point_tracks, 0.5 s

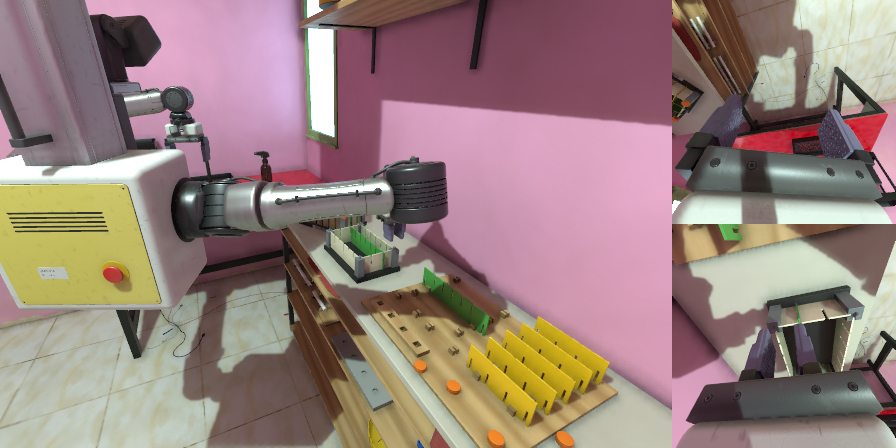R 171 31 937, 1 91 41, -91 18 -38, 26. L -468 -215 1013, 1 91 41, -100 1 0, 94. Base. Camera 557, -1 -91 -41
0: (395.5, 195.0, 0.887)
1: (399.3, 231.8, 0.946)
2: (386.2, 234.9, 0.928)
10: (181.2, 116.8, 0.964)
11: (171.3, 156.3, 1.013)
12: (206.8, 155.9, 1.013)
base: (0.000, 0.000, 0.000)

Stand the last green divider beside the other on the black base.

0: (434.4, 209.2, 0.789)
1: (436.0, 249.4, 0.847)
2: (422.0, 253.1, 0.830)
10: (181.2, 116.9, 0.964)
11: (171.3, 156.4, 1.013)
12: (206.8, 156.0, 1.013)
